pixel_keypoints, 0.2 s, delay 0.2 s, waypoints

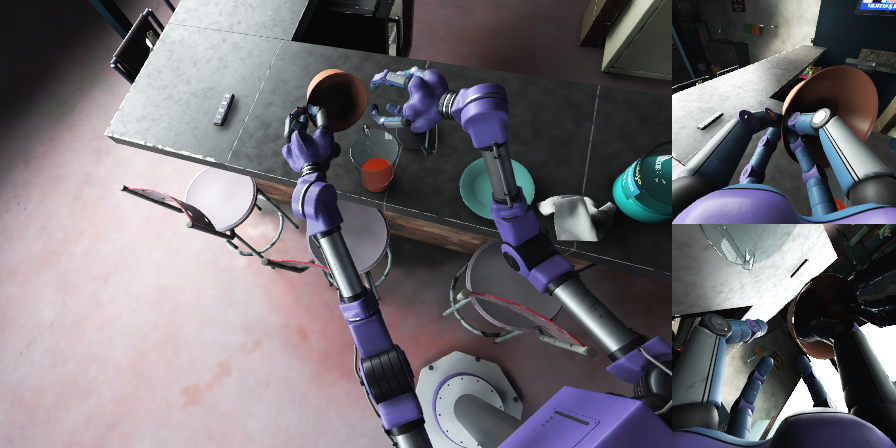R 120 -319 907, -65 -34 67, -54 -41 -73, 63, tips 0 -45 179, 38 0 179, 0 37 179, -38 0 179. L -68 -281 923, -8 -87 49, 52 -46 -72, 3, tips 0 11 177, 11 -1 178, 1 -11 177, -10 0 177. Camera 1096, -15 -33 -93

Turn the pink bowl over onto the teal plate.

R569332506542326499527305513t500513498i492500497m500492497r509500497 L473387503470331508467337501t501473481i463505470m497537471r536496470
